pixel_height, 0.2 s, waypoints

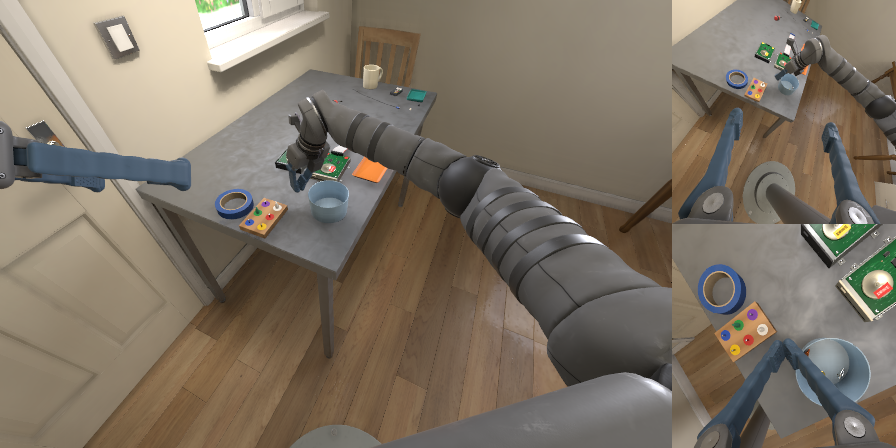R -108 521 622, -29 93 20, 76 9 65, 0. L -234 205 261, 32 66 67, 95 -22 -24, 124. Camera 625, 0 74 67, 100 0 0

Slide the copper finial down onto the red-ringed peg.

R314185102480549494500 L133175421
